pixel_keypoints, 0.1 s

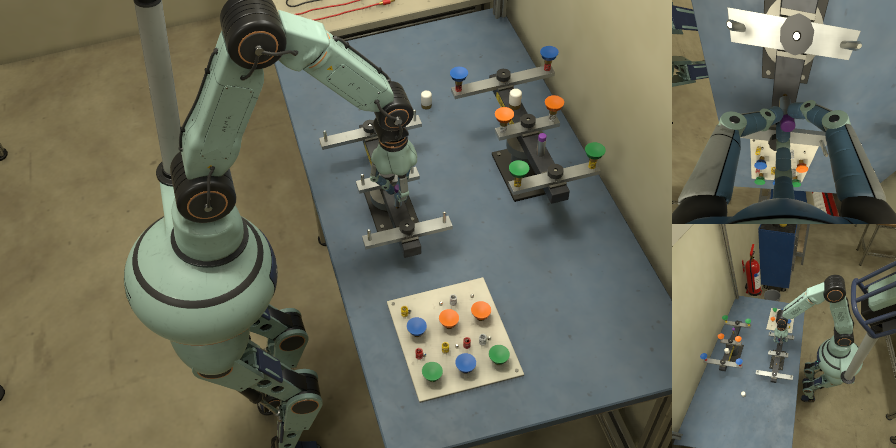R 132 -75 1907, 9 62 78, 98 6 -17, 10, tips 0 -10 145, 13 6 146, -13 7 146. Base. Camera 1597, -9 -62 -78

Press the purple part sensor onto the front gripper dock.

R557393502551449502567450502t500517490i466489476m531487478 B500500500
